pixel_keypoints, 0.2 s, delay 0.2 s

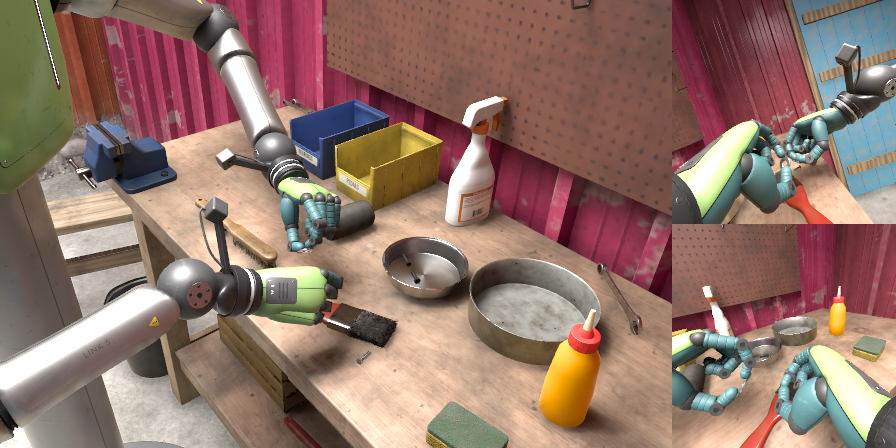R -25 92 875, 27 17 95, 96 -3 -26, 0, tips 17 38 106, 19 50 108, 7 43 68, -10 41 61, -21 40 55. L -43 44 895, 9 97 -21, -55 23 81, 6, tips 18 -31 107, 18 -61 108, 6 -44 69, -10 -41 61, -21 -40 55. Camera 636, 0 -83 -56

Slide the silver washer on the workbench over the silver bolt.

R459586486480599487493599487t500497500i500505500m500500502r499500501l500499502 L463427501465542499473538503t500498499i501503499m500500500r500500500l500501500
